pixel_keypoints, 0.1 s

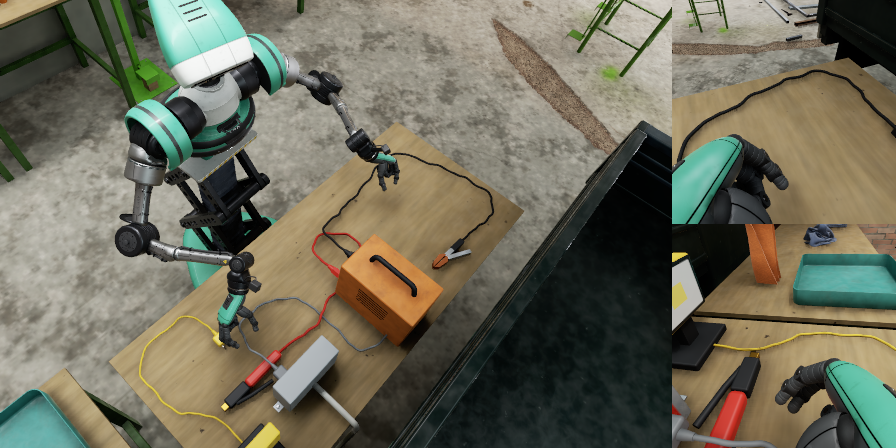R -264 323 1340, 36 79 49, -76 56 -34, 55, tips 15 12 125, 24 81 125, 6 82 125, -10 41 66, -22 39 60. L 190 -141 1630, 18 87 45, -71 43 -55, 27, tips 15 -18 124, 15 -76 125, 6 -43 74, -10 -40 66, -22 -39 59. Base. Camera 2281, 10 -52 -85

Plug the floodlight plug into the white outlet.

R375609522407636524385665519t500499500i500501500m500500500r500500500l500500500 L548391500547444498558434502t500500500i500499500m499499499r500500499l500499500 B500500500
